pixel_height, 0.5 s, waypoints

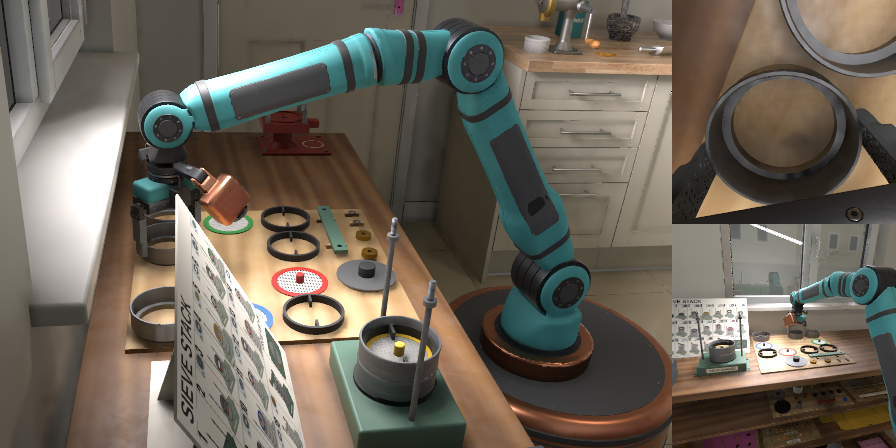R -256 610 1136, 0 100 0, 64 0 77, 105. Camera 647, 3 44 90, 100 -7 0

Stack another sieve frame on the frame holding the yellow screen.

R167222070500498500490
